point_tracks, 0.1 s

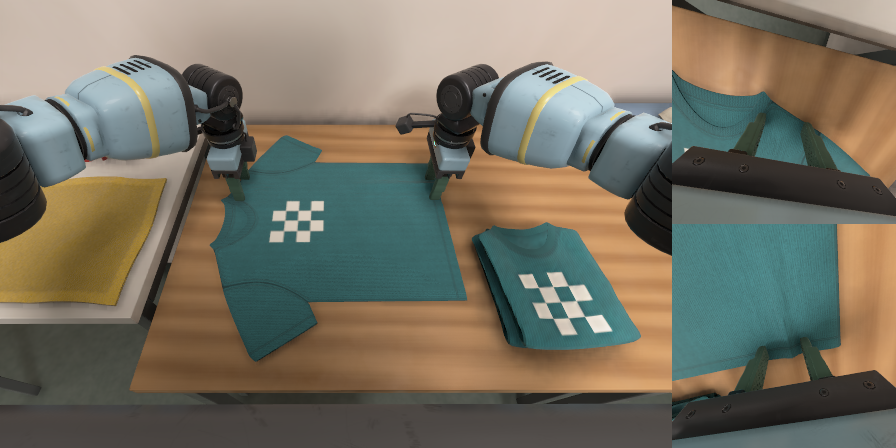R 201 -82 677, -2 59 81, 0 -81 59, 45. L -196 -82 677, -1 59 81, 0 -81 59, 50. Base. Head 0 54. Camera 514, 0 -59 -81
0: (449.6, 137.0, 0.579)
1: (435.0, 195.3, 0.657)
2: (429.6, 171.9, 0.696)
10: (225.5, 137.1, 0.580)
11: (243.4, 171.6, 0.698)
12: (237.5, 196.4, 0.656)
base: (0.000, 0.000, 0.000)
head: (-0.001, 0.942)

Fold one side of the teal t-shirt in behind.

0: (449.7, 137.3, 0.580)
1: (435.4, 196.4, 0.657)
2: (429.5, 171.4, 0.698)
10: (225.9, 137.8, 0.582)
11: (243.6, 172.3, 0.699)
12: (237.7, 197.0, 0.658)
head: (-0.003, 0.942)
